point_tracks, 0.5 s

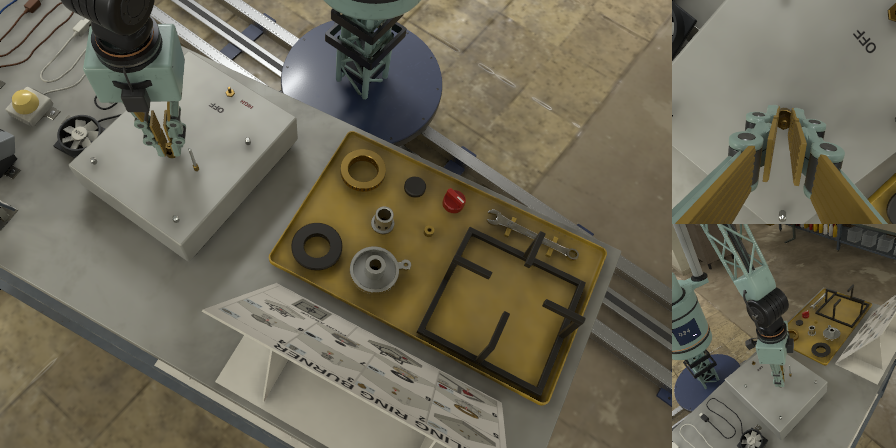R -285 -140 1090, -2 43 90, 100 -3 3, 12. Camera 1833, 2 -43 -90
0: (149.6, 97.8, 0.982)
1: (157.2, 140.9, 1.090)
2: (176.3, 140.4, 1.091)

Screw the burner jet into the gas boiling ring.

0: (149.6, 97.8, 0.982)
1: (159.0, 138.4, 1.092)
2: (174.5, 142.8, 1.088)
